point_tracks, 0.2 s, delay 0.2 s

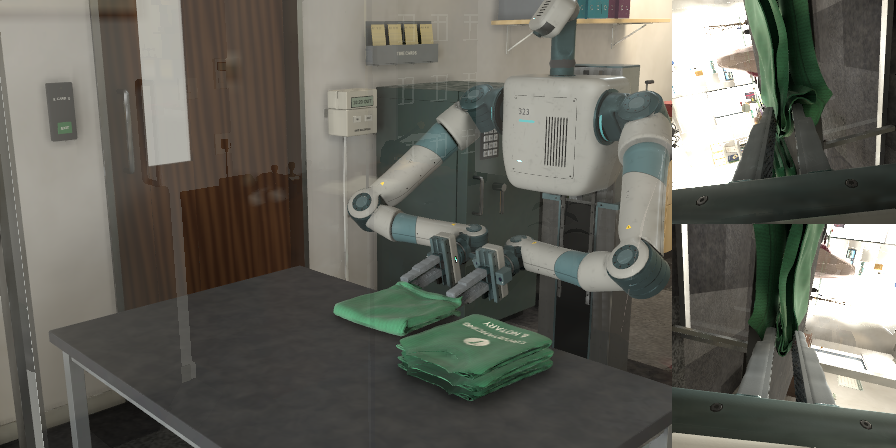R 173 143 1876, -72 39 -58, -19 -91 -37, 19. L 267 169 1763, -72 38 -58, 19 91 37, 20. Base. Camera 610, -2 -97 -23
0: (439.3, 261.9, 1.946)
1: (408.5, 289.8, 1.884)
2: (406.0, 275.3, 1.869)
10: (485.8, 275.5, 1.833)
11: (454.5, 305.7, 1.771)
12: (452.2, 290.3, 1.756)
base: (0.000, 0.000, 0.000)

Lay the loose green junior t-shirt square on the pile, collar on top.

0: (440.0, 261.2, 1.946)
1: (409.0, 288.6, 1.883)
2: (406.6, 274.1, 1.869)
10: (486.0, 274.7, 1.835)
11: (454.8, 304.4, 1.771)
12: (452.6, 288.8, 1.757)
